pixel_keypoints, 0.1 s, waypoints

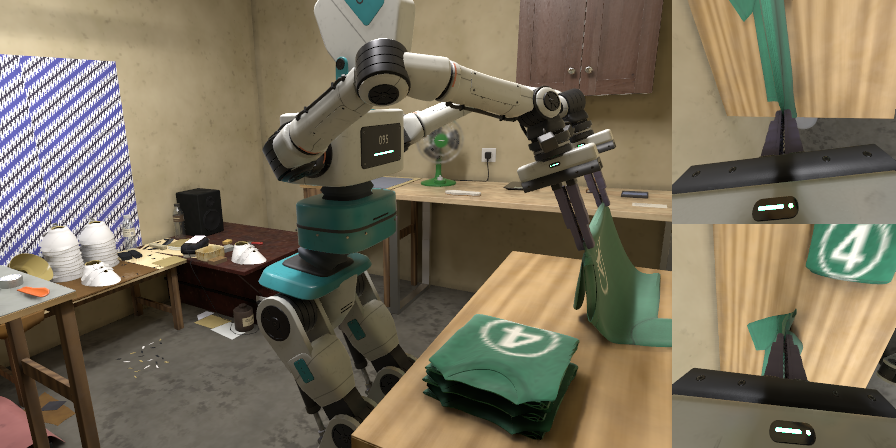R 451 32 837, 35 94 3, -76 26 59, 4. L 660 -55 1143, 35 94 2, -76 27 59, 3. Base. Camera 1212, -4 -97 -24

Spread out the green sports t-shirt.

R724432500754523498737527502 L748398500757469502770464498 B500500500
